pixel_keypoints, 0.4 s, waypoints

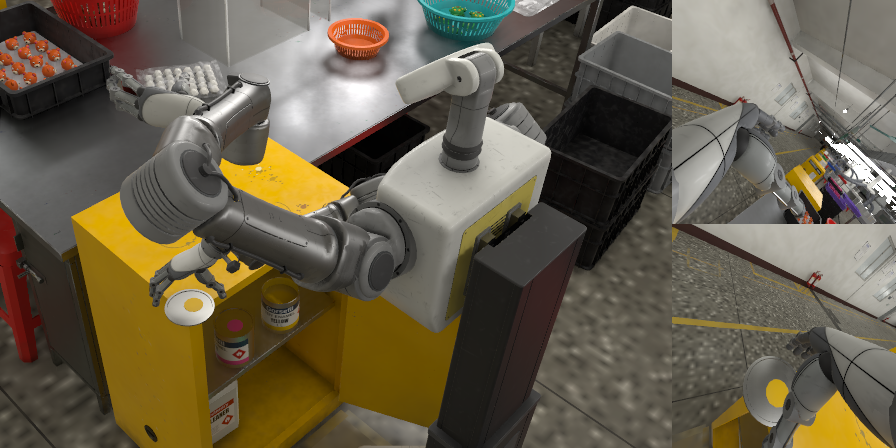R -327 169 1805, -5 76 64, -99 3 -10, 104, tips 7 -22 127, 25 124 128, 7 123 129, -11 124 125. L -323 -259 1410, -37 -58 73, 92 -10 38, 104, tips 9 10 133, 25 -112 135, 7 -113 135, -11 -113 131. Camera 1797, 5 -75 -66

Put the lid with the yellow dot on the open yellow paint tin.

R351570510382626509327630508t500500500i500500500m500500500r500500500 L330326500350276500279279500
